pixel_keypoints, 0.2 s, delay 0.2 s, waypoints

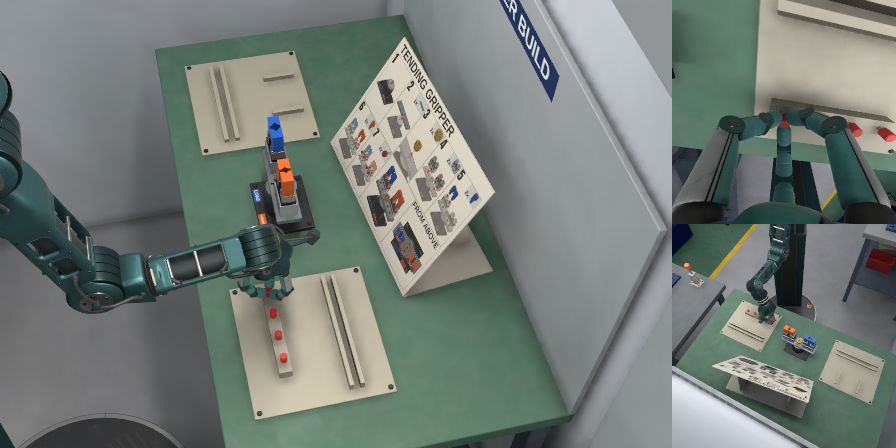R -127 122 1789, -2 60 80, -12 79 -60, 8, tips 0 -12 151, 11 6 151, -11 6 151. Base. Camera 1548, 2 -60 -80

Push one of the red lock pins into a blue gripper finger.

R429535494433579496431602494t500520488i475486482m525486482 B500500500
